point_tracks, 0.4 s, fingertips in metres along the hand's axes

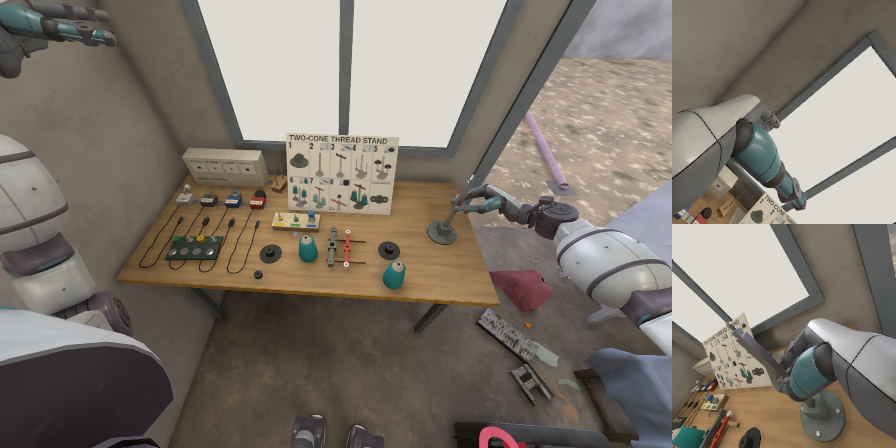R 414 -65 812, -92 21 34, 7 -77 64, 8, tips 21 43 153, 29 70 155, 5 72 154. L -429 -362 441, 83 -32 45, 53 69 -49, 85, tips 21 14 152, 22 -129 153, 8 -55 93. Base. Camera 752, 0 -63 -78
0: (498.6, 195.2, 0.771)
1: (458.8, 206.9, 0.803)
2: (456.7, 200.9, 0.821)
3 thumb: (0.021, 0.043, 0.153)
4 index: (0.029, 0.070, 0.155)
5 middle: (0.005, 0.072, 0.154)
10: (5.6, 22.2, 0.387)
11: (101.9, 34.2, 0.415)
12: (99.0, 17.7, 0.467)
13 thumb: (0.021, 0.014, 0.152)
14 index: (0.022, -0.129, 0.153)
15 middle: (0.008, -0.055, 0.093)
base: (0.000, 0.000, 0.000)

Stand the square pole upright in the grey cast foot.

0: (497.4, 197.1, 0.778)
1: (457.7, 207.8, 0.812)
2: (456.1, 203.6, 0.825)
3 thumb: (0.028, 0.072, 0.141)
4 index: (0.029, 0.049, 0.145)
5 middle: (0.006, 0.064, 0.151)
10: (5.5, 22.2, 0.387)
11: (101.8, 34.1, 0.415)
12: (98.9, 17.7, 0.467)
13 thumb: (0.021, 0.013, 0.152)
14 index: (0.022, -0.130, 0.153)
